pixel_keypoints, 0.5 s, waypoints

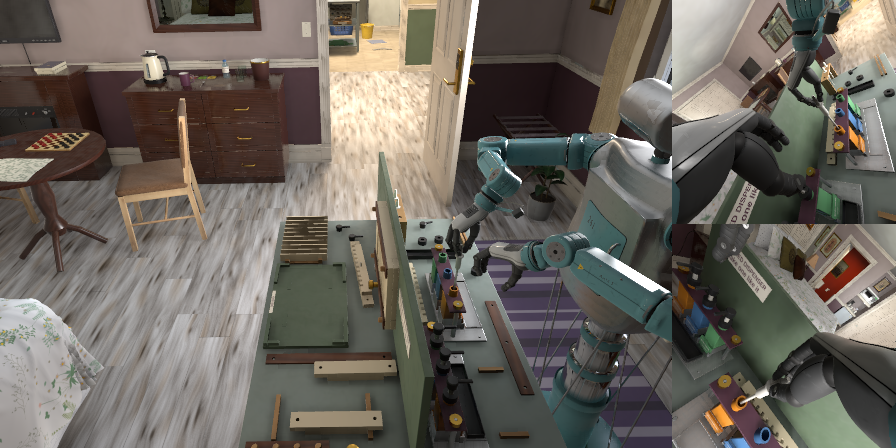R 356 73 1308, 0 85 53, -97 13 -22, 4, tips 15 35 125, 21 56 126, 4 53 126. L 381 130 1107, -12 74 66, 63 57 -52, 49, tips 15 -15 124, 21 -79 125, 4 -79 125. Base. Camera 1050, -2 -84 -54

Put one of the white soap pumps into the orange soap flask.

R626515529622565527617567529t501505499i500497499m500498499 L674526500667591502645567498t500500500i500500500m500500500 B500500500
